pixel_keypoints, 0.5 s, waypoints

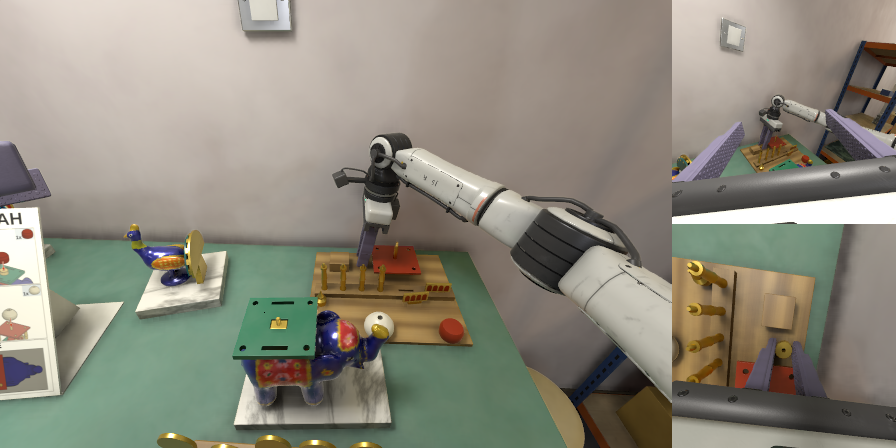R 62 77 668, -14 81 56, 5 -56 83, 25. L -216 -29 192, 71 -34 62, 67 5 -74, 128. Base. Camera 463, 0 -83 -56

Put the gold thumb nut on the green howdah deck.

R537463448525536468524528439 B500500500
